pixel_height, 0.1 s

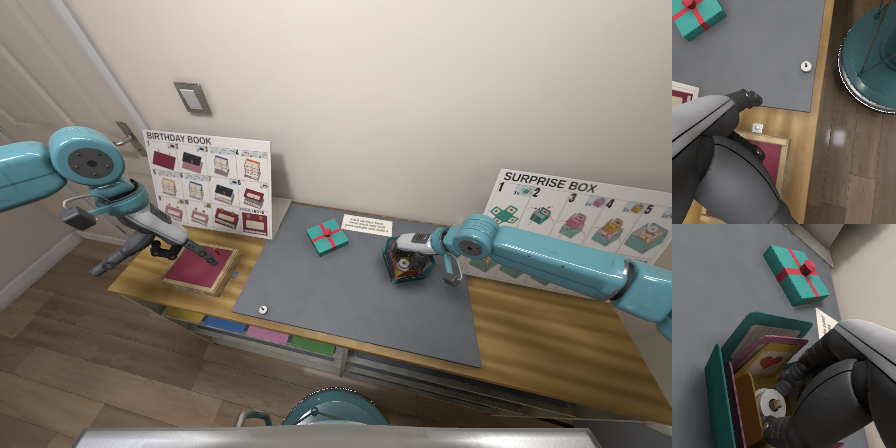R 194 554 318, 5 100 2, -79 3 61, 13, tips 16 28 124, 15 67 126, 7 45 63. L -349 391 207, -45 76 -47, -66 -63 -40, 96, tips 17 31 114, 27 -143 97, 5 -40 64. Base. Head 0 50. Camera 594, 0 77 64, 100 0 0

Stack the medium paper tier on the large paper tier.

R404261040500500500501t500499500i500501500m500500500 L155269203500500500499t500501500i500500500m500500500 B500500500
